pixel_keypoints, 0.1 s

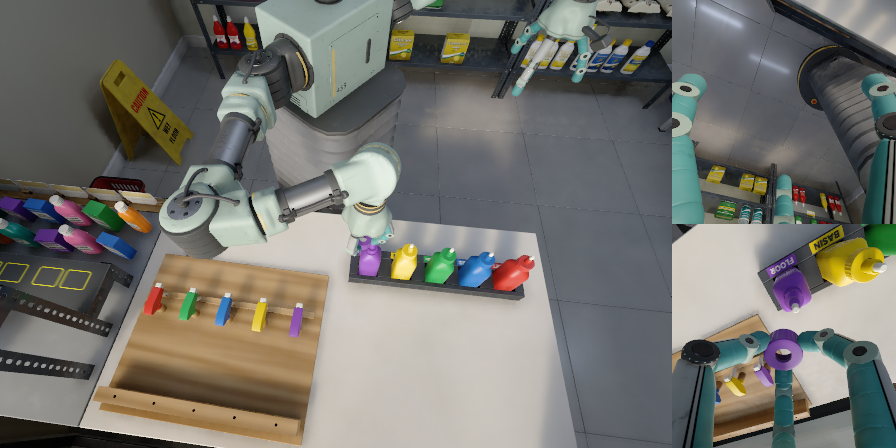R 60 33 719, 1 48 88, 44 79 -44, 29, tips 0 -23 145, 19 11 145, -20 11 145. L 430 -329 705, 1 48 88, -69 64 -34, 142, tips 0 82 147, 71 -41 147, -71 -41 147. Base. Camera 879, -1 -48 -88

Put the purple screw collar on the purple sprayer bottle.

R540483514530515507539533518t500513494i484489491m518492491 L733183500679298500716244500 B500500500
